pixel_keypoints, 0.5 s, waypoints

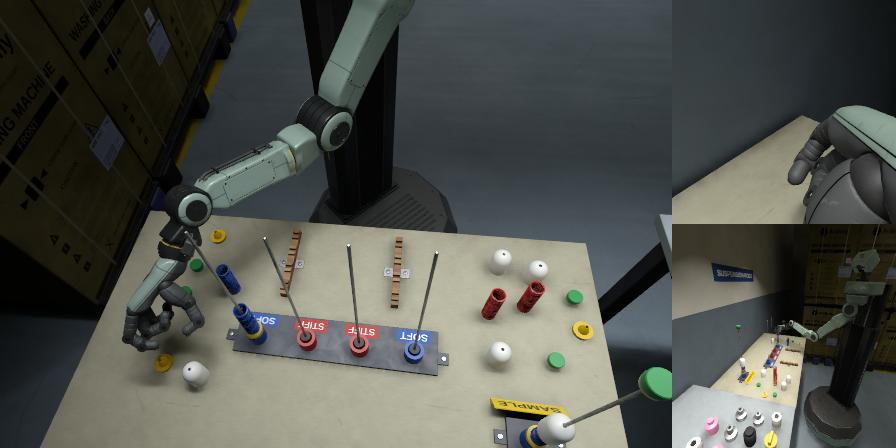R -309 225 804, 33 92 23, -92 37 -16, 28, tips 22 24 129, 22 89 130, 8 53 90, -13 48 80. Base. Camera 888, -8 -56 -83

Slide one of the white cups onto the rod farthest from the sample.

R327620568365688567339704566t500500500i500500499m500500500r500500499 B500500500
